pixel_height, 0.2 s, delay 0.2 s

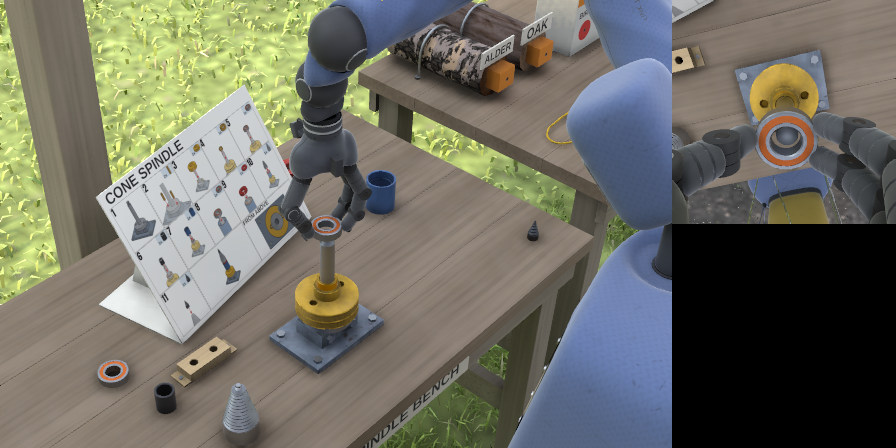R -11 1047 1314, 2 100 0, 86 -2 51, 42, tips 0 -33 176, 15 32 178, -15 32 178. Base. Camera 1297, 0 62 78, 100 -1 0

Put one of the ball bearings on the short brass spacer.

R324234224500500499485t500528490i500478494m500478494 B500500500
